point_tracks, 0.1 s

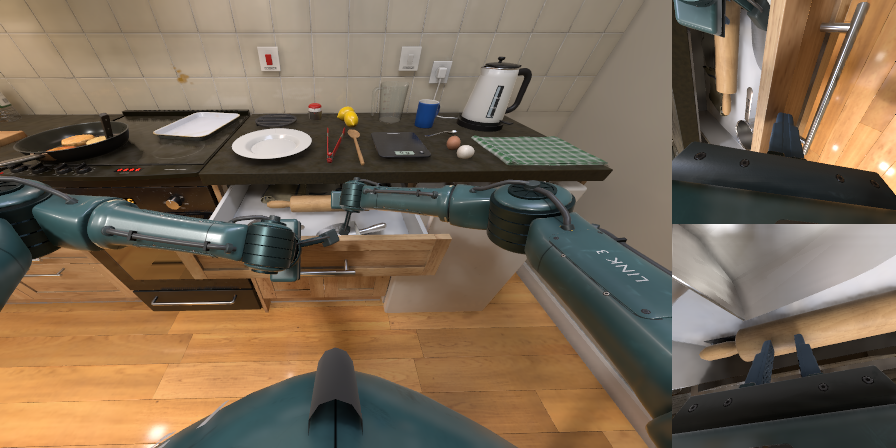R 42 -67 716, 0 -3 100, -100 -1 0, 30. L -93 64 514, -1 16 99, 1 99 -16, 0. Base. Head 0 41. Camera 473, 0 -75 -66
0: (350.9, 199.0, 0.596)
1: (356.1, 202.1, 0.716)
2: (340.5, 201.9, 0.716)
10: (282.8, 248.7, 0.395)
11: (294.5, 255.3, 0.512)
12: (294.6, 246.5, 0.515)
base: (0.000, 0.000, 0.000)
head: (-0.001, 0.720)

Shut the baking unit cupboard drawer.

0: (350.6, 199.7, 0.601)
1: (356.0, 203.0, 0.721)
2: (340.4, 202.8, 0.721)
10: (282.9, 248.4, 0.396)
11: (294.6, 255.1, 0.513)
12: (294.7, 246.3, 0.516)
head: (0.001, 0.720)
